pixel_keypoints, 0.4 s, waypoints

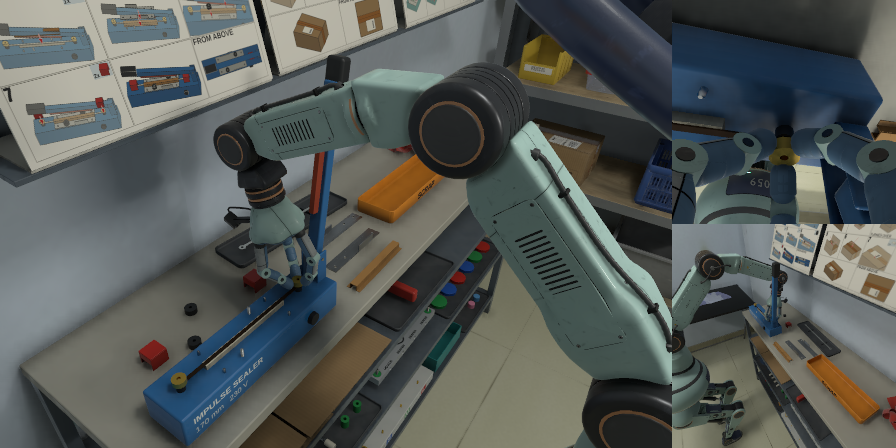R -69 91 856, 25 86 44, 79 -44 41, 15, tips 0 -14 145, 12 7 145, -16 9 146. Base. Camera 1489, 1 -82 -57

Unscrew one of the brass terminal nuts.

R434501471457586497460573498t500512494i486492492m518491490 B500500500
